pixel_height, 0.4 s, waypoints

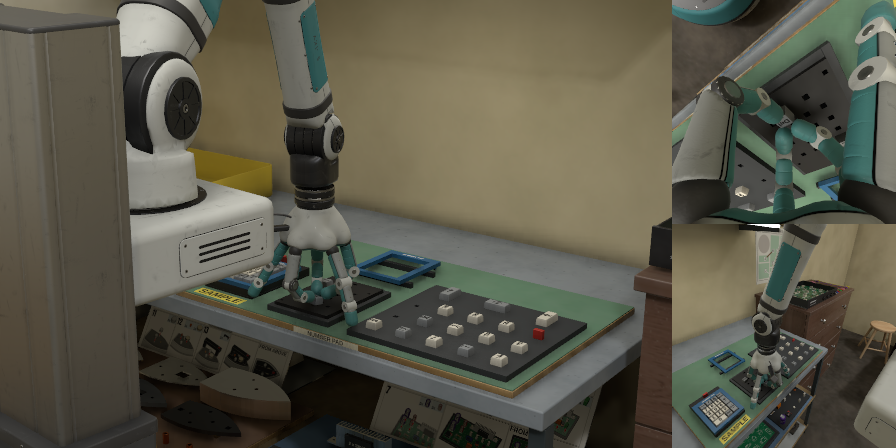R -31 605 1590, 0 100 0, 61 0 79, 15, tips 0 -15 131, 97 -31 142, 9 13 133, -9 13 133, -89 -29 145. Base. Camera 640, 0 29 96, 100 0 0

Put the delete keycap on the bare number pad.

R314294043500500500503t500499500i506498496m501502500r499502500l492497496 B500500500
